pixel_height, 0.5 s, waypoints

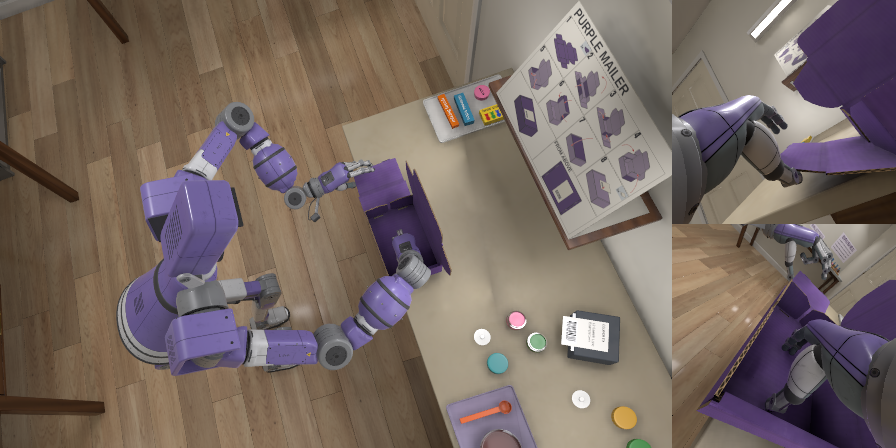R -37 1582 471, 10 99 4, -27 -1 96, 82, tips 14 -1 124, 23 95 125, 6 96 125, -10 41 65. L -152 1527 715, 76 56 31, -52 83 -21, 71, tips 15 -3 124, 24 -89 125, 6 -89 125, -10 -40 66. Base. Camera 1599, -15 93 34, 99 15 0

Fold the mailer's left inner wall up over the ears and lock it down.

R404256008500500501502t501498500i501501500m500500500r500500500 L370180138494500515497t500498500i500500500m500500500r500500501
